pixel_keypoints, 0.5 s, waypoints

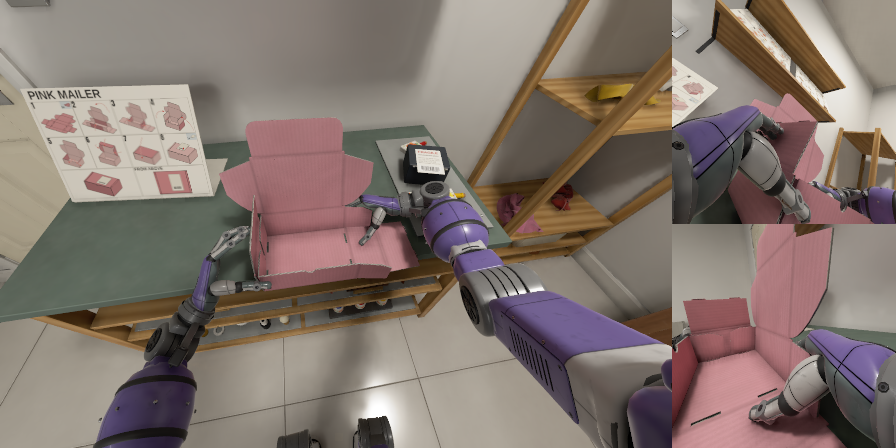R 41 10 627, -64 72 27, -73 -68 7, 82, tips 33 2 125, 20 100 125, 4 97 125, -12 94 122. L -164 71 480, 91 -31 28, 30 95 9, 96, tips 15 13 123, 21 -106 124, 5 -106 125, -13 -107 122. Base. Head -9 52. Camera 1268, 0 -62 -78

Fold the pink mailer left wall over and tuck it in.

R542457510528528510498490500t481493500i501498501m500500500r500500500 L372548460435589501439506536t499497501i500500500m500500500 B500500500
